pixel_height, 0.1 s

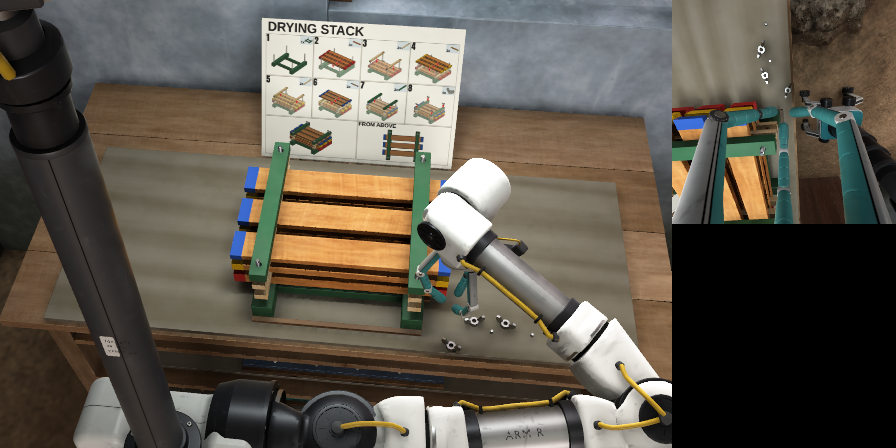R 183 1138 675, 0 100 0, -65 0 -76, 20, tips 0 -18 198, 14 8 198, -13 8 198. Base. Camera 1302, -1 81 59, 100 1 0

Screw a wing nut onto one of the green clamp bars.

R454321104500485500510t500497501i505502502m496503501 B500500500
